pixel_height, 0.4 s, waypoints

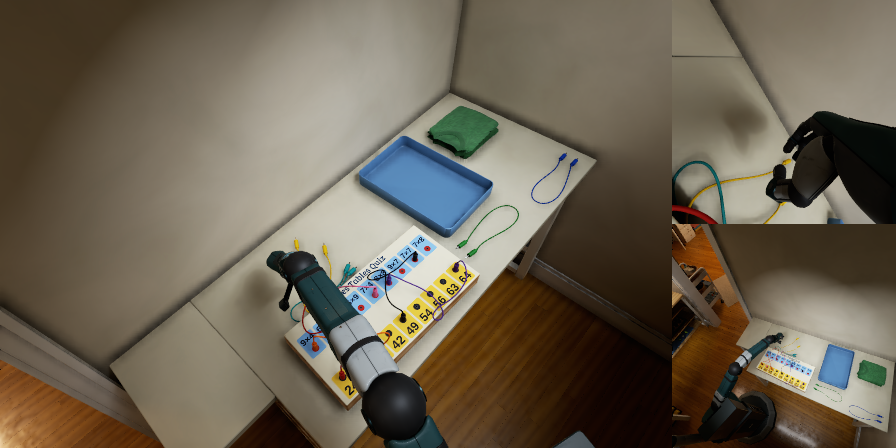R -199 986 598, 17 96 23, -77 -2 64, 12, tips 17 28 106, 17 65 107, 7 44 74. Base. Camera 1098, -6 79 61, 100 8 0

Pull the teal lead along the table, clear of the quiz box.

R291275074495506502501t500499500i499502500m500500501 B500500500
